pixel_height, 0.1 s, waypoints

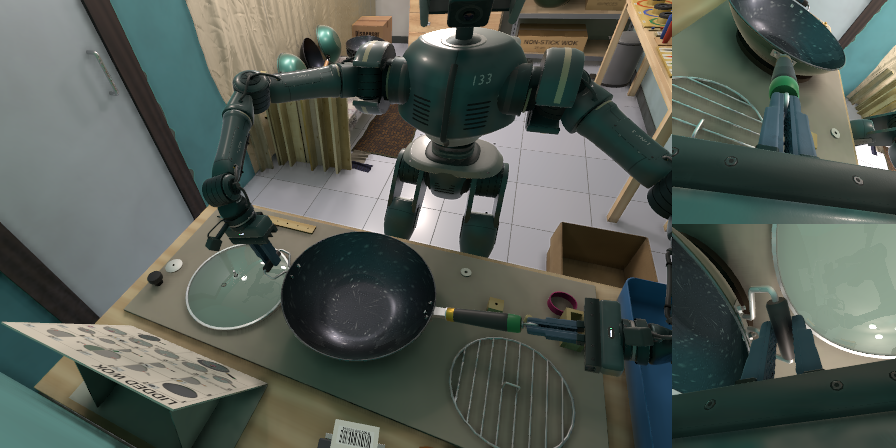R -220 641 556, 30 94 -14, -87 33 37, 17. L 294 610 332, -88 28 39, 32 -27 91, 4. Base. Camera 748, -7 69 72, 100 10 0

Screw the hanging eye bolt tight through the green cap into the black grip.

R271260104500500500495 L533326137436520528496 B500501500
